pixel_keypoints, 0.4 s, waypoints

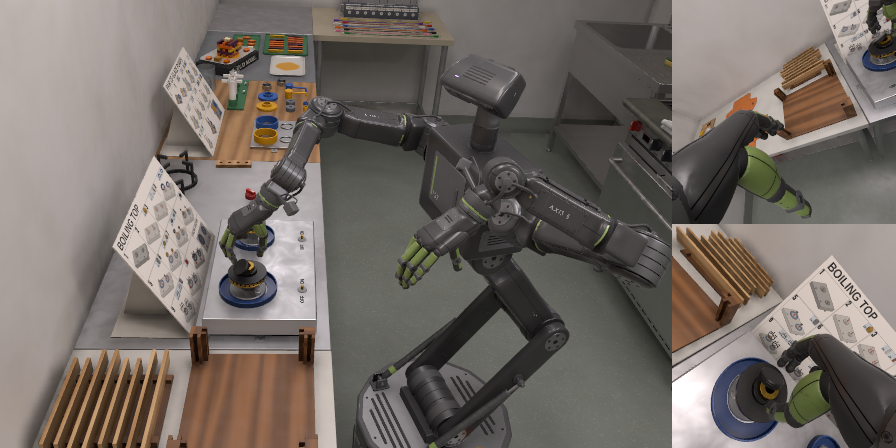R -214 72 1489, -5 83 55, -95 14 -29, 48, tips 15 15 124, 24 78 126, 7 79 126, -10 41 65, -21 39 59. L 176 87 1172, -5 83 55, 95 -13 29, 96, tips 15 12 123, 21 -106 124, 4 -106 125, -13 -107 122, -28 -104 102. Base. Camera 1060, 5 -83 -55

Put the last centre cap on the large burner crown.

R400434515414498509389497521t500500500i500500500m500500500r500500500l500500500 L601488500619561500564575500 B500500500
